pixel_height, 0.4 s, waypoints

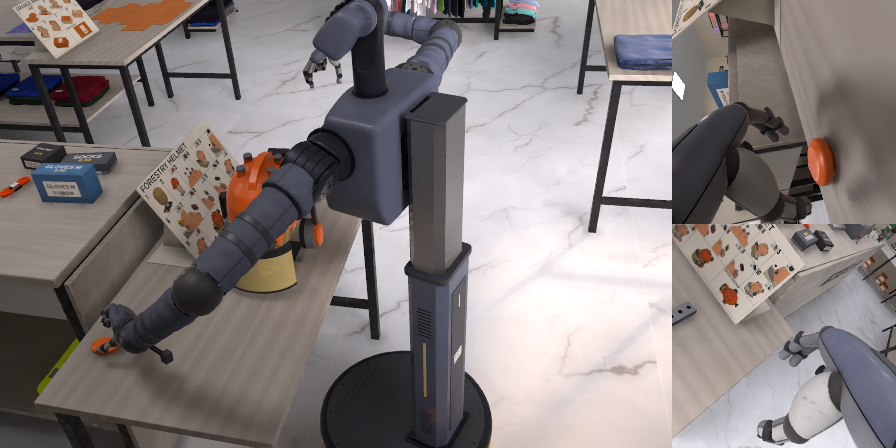R -111 837 1967, -1 100 0, -99 -1 -12, 72, tips 15 3 125, 24 91 126, 6 90 125, -10 41 66, -21 39 60. L -670 1108 1154, -81 57 14, -10 11 -99, 74, tips 15 -2 124, 24 -91 126, 6 -91 125, -10 -40 66, -21 -39 60. Base. Camera 1163, -5 58 81, 100 9 0

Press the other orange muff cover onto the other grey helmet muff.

R324081326500500500499t500500500i500500500r500500499l500500500 L106334053499500501501t500500500i500500500m500501500r500500501l500500500 B500500500
